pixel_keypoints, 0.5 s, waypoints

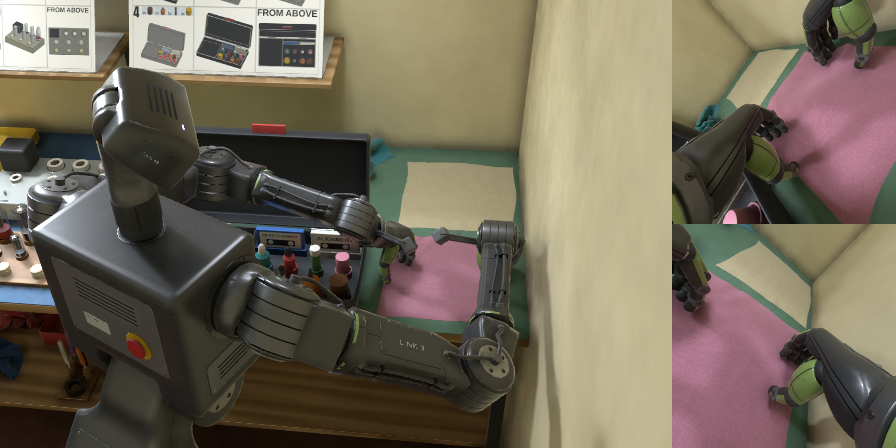R 301 102 1622, 5 75 66, 24 -65 72, 50, tips 15 14 124, 21 79 125, 4 79 125, -12 80 122, -28 82 109. L 123 90 1648, 6 76 64, -62 53 -58, 50, tips 15 -14 124, 21 -79 125, 4 -80 125, -13 -79 122, -27 -82 109. Base. Camera 1953, -4 -77 -63

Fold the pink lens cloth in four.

R654511502647599501651559503t500500500i500500500m500500500r500500500l500500500 L559502503548585502569554504t500500500i500500500m500500500l500500500 B500500500
